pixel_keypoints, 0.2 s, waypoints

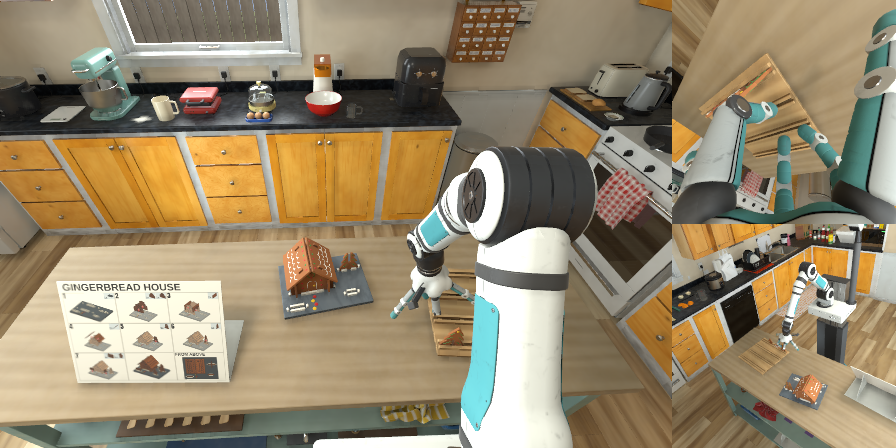R 272 216 899, 26 71 65, 1 -68 73, 37, tips 0 -26 146, 113 -37 129, 15 21 146, -15 21 147, -113 -37 129. Base. Camera 1795, 0 -73 -68

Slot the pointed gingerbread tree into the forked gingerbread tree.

R603594480612648474606616482t500500500i500500500m500499500r500500500l499500501 B500500500
